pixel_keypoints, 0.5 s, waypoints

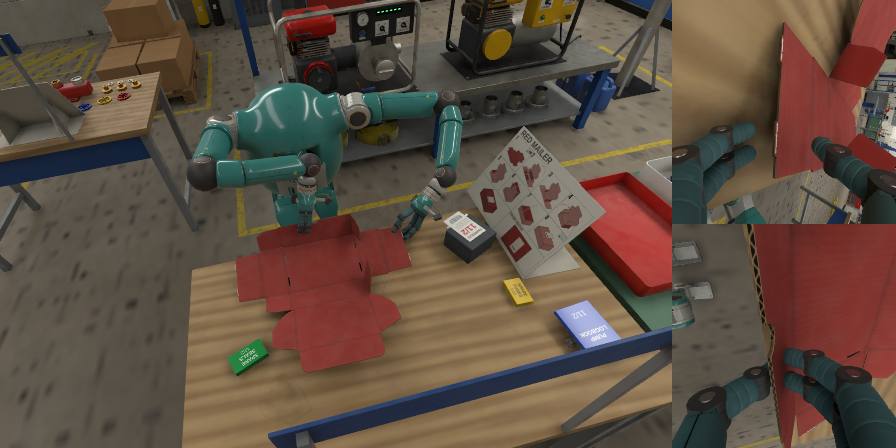R -112 15 1240, -13 82 56, 16 57 -80, 0, tips 0 -9 144, 12 6 146, -12 5 145. L 221 26 1269, -60 77 19, -57 -26 -78, 49, tips 0 34 146, 12 -33 147, -12 -33 146. Base. Camera 1812, -8 -67 -73

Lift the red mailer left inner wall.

R472487488468518506468525509t500520489i500483491m500485492 L577475493549512490560520496t500500500i500500500m500500500 B500500500
